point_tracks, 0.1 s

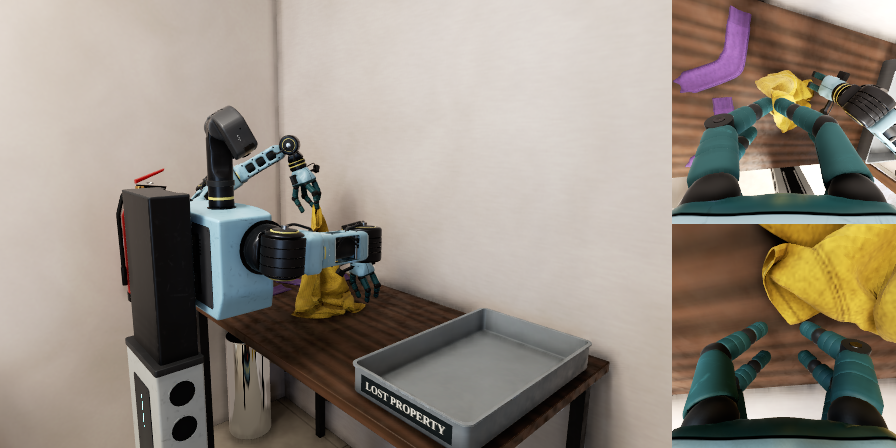R 103 234 1530, 21 93 30, -50 -16 85, 32, tips 19 -24 131, 19 24 131, -19 24 131, -19 -24 131. L -80 -64 1590, 34 92 17, 70 -13 -71, 0, tips 19 -3 129, 19 -18 131, -19 -40 131, -19 37 131. Base. Camera 562, 0 -98 -18
0: (358.9, 260.4, 1.494)
1: (370.4, 295.2, 1.508)
2: (361.7, 290.7, 1.552)
3: (0.019, -0.024, 0.131)
4: (0.019, 0.024, 0.131)
5: (-0.019, 0.024, 0.131)
6: (-0.019, -0.024, 0.131)
10: (299.5, 171.9, 1.569)
11: (313.8, 204.0, 1.583)
12: (310.0, 204.9, 1.597)
13: (0.019, -0.003, 0.129)
14: (0.019, -0.018, 0.131)
15: (-0.019, -0.040, 0.131)
16: (-0.019, 0.037, 0.131)
base: (0.000, 0.000, 0.000)

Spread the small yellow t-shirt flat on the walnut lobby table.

0: (358.6, 261.0, 1.494)
1: (370.1, 295.8, 1.508)
2: (361.3, 291.2, 1.552)
3: (0.019, -0.024, 0.132)
4: (0.019, 0.025, 0.131)
10: (299.5, 171.8, 1.569)
11: (313.7, 203.9, 1.583)
12: (309.8, 204.8, 1.597)
13: (0.019, -0.010, 0.126)
14: (0.019, -0.002, 0.125)
